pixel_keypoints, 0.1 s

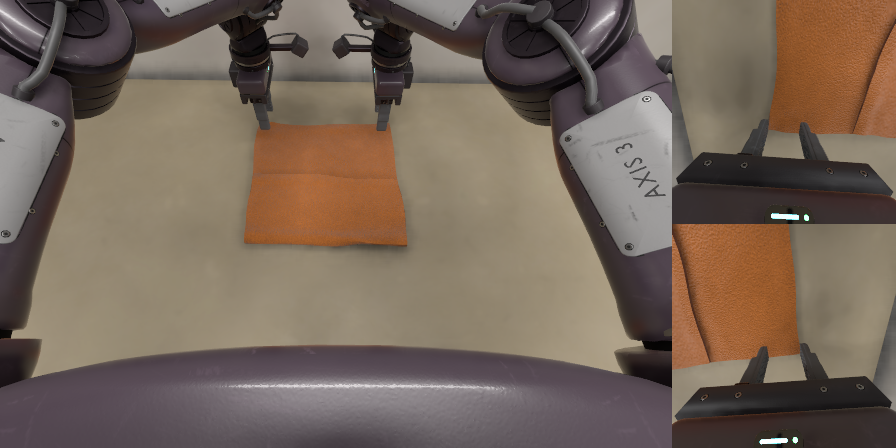R 95 -229 680, 0 49 87, 0 -87 49, 45. L -148 -232 681, 0 49 87, -1 87 -49, 44. Base. Head 0 60. Camera 730, 0 -49 -87

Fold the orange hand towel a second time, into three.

R550269522544360519542329518 L419267522 B500500500 E499500
